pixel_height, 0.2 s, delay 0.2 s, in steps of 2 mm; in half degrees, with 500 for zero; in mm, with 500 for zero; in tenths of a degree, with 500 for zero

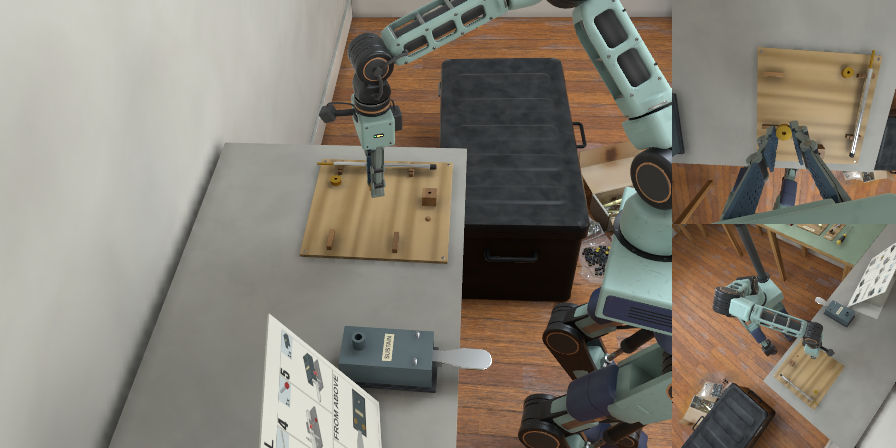R -8 986 1094, -2 100 1, -18 -1 98, 23. Base. Camera 1957, -6 71 71, 100 9 0

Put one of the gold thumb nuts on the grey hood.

R385209494499461499494 B500500500
